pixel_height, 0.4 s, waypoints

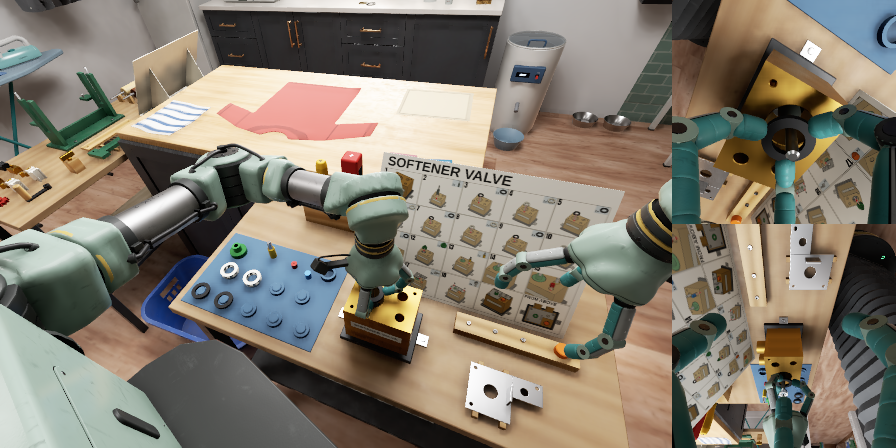R 257 408 225, -26 96 11, -78 -14 -61, 110, tips 0 -63 147, 55 31 147, -55 31 147. L 28 531 318, 0 100 0, -61 0 80, 37, tips 0 30 132, 22 -11 132, -21 -11 132. Base. Camera 651, -6 72 69, 100 8 0

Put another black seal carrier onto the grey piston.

R548300243500500500499i499499500m501499500 L373298108500500500485t500495498i497504498m504504498 B500500500
